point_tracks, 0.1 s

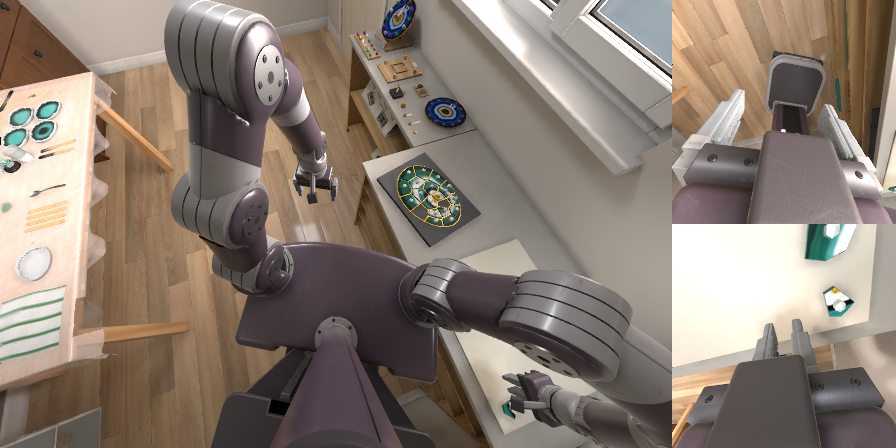R 495 449 629, 0 35 94, 22 92 -34, 21. L -59 -97 705, 0 36 93, 99 16 -6, 94. Base. Camera 1587, 0 -36 -93
0: (549.9, 399.8, 0.516)
1: (507.9, 374.6, 0.636)
2: (515.0, 391.4, 0.622)
10: (312.9, 170.0, 0.593)
11: (334.2, 195.0, 0.702)
12: (298.7, 189.6, 0.709)
base: (0.000, 0.000, 0.000)

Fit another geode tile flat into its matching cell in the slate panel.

0: (562.3, 428.7, 0.503)
1: (517.2, 397.8, 0.622)
2: (524.5, 415.7, 0.608)
10: (312.8, 170.1, 0.593)
11: (334.2, 195.1, 0.701)
12: (298.7, 189.6, 0.709)
